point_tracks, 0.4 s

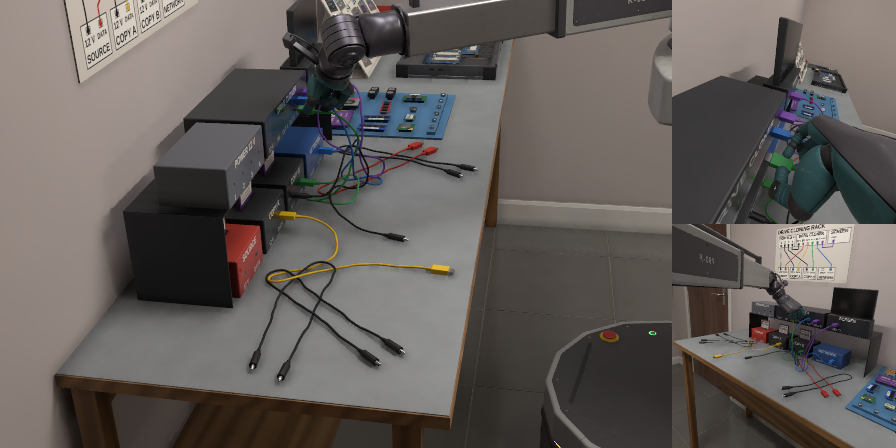R -54 -207 1700, -41 77 49, 27 -41 87, 0, tips 18 34 104, 19 61 105, 7 32 69, -8 29 64, -17 31 56. Base. Camera 777, -4 -89 -46
0: (332.7, 59.6, 1.641)
1: (305.2, 115.5, 1.691)
2: (308.3, 112.3, 1.709)
3: (0.018, 0.034, 0.104)
4: (0.019, 0.061, 0.105)
5: (0.007, 0.032, 0.069)
6: (-0.008, 0.029, 0.064)
7: (-0.017, 0.031, 0.056)
base: (0.000, 0.000, 0.000)

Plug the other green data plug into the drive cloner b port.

0: (326.8, 59.4, 1.641)
1: (300.6, 115.4, 1.693)
2: (303.8, 112.0, 1.710)
3: (0.019, 0.044, 0.099)
4: (0.020, 0.052, 0.101)
5: (0.007, 0.032, 0.070)
6: (-0.008, 0.029, 0.063)
7: (-0.016, 0.031, 0.057)
